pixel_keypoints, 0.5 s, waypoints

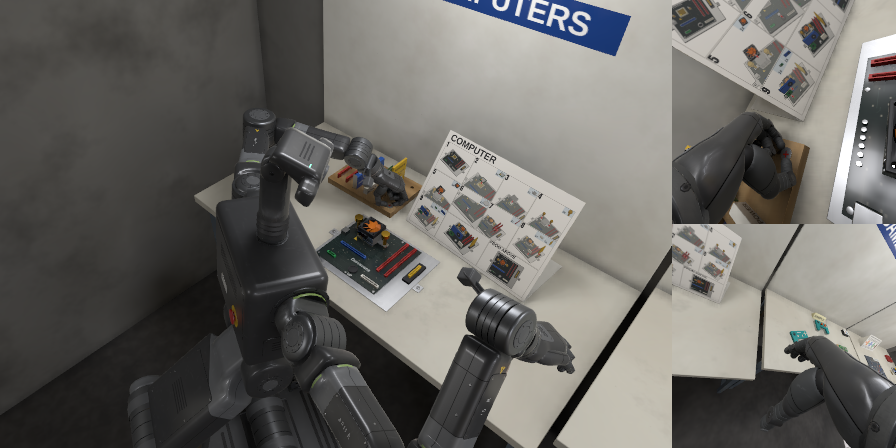R 310 235 879, -1 72 69, 93 -25 27, 96, tips 15 -12 123, 21 106 124, 4 106 125, -13 107 122, -28 104 102. L 169 -55 1639, -1 72 69, -100 3 -4, 6, tips 17 -30 107, 18 -60 108, 6 -43 74, -10 -40 66, -22 -39 60. Base. Camera 1110, 1 -72 -69

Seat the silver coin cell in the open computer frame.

R704645500 L556428501550473501555473501t501495497i501504497m500500494r500500494l501499495
